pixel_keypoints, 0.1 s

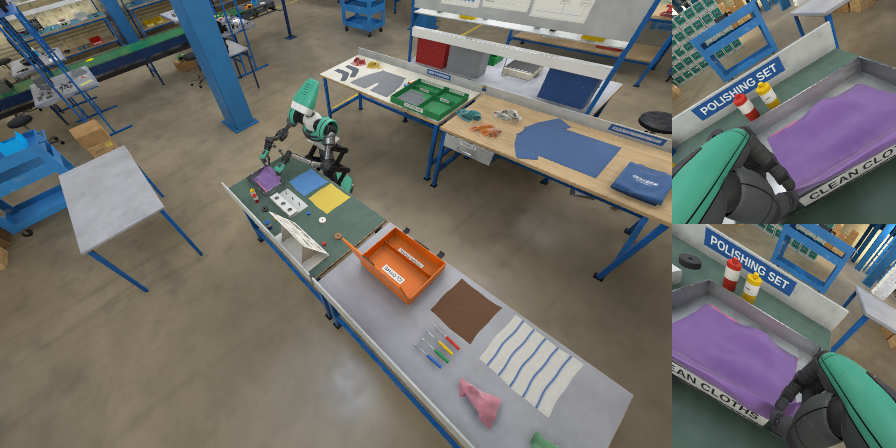R -624 -537 2559, 18 75 63, -73 53 -43, 0, tips 17 39 122, 17 54 123, 7 45 63, -10 43 56, -22 42 51. L -499 -430 2451, -7 56 83, 77 -50 40, 0, tips 15 -35 125, 17 -50 125, 7 -45 63, -10 -43 56, -22 -42 51. Base. Camera 1656, -12 -62 -78

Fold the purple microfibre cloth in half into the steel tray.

R427393499432410500430412500t500513495i502489495m500499501r500500500l500500500 L441411499443425500442426500t503478492i504519491m500500500r500500500l500500500
